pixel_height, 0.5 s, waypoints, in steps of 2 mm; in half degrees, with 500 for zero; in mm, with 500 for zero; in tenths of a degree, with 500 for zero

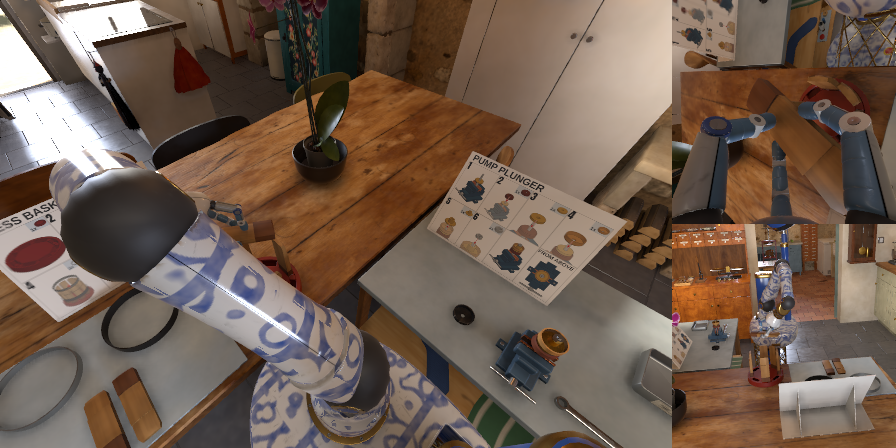R -221 505 411, 64 76 15, -73 65 -21, 37, tips 0 -19 142, 29 9 144, -29 9 145. Base. Camera 1586, 0 76 65, 100 0 0

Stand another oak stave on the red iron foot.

R248208532432468517485t500501500i480496493m520497493 B500500500
